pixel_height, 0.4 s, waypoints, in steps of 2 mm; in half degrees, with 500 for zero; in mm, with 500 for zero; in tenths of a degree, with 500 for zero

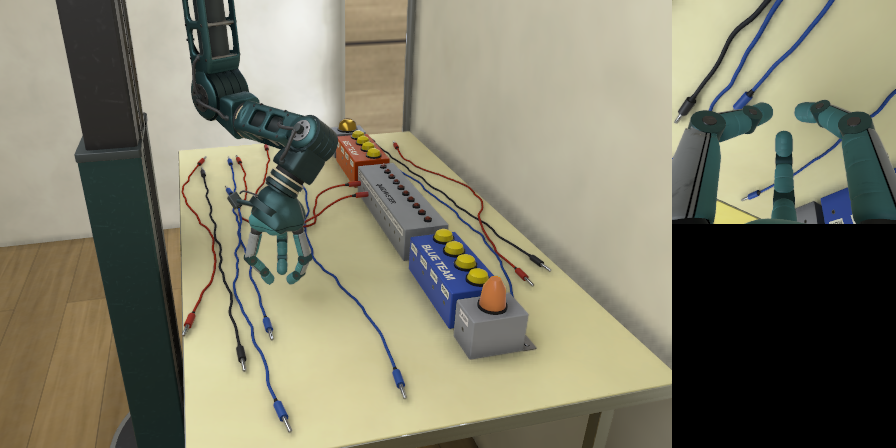R -102 561 927, 0 100 -3, 87 2 50, 26, tips 0 -22 152, 18 11 153, -18 11 152. Base. Camera 1417, 0 45 89, 100 1 0

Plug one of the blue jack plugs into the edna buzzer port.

R266294421504528500501t500499500i499500499m500500500 B500500500
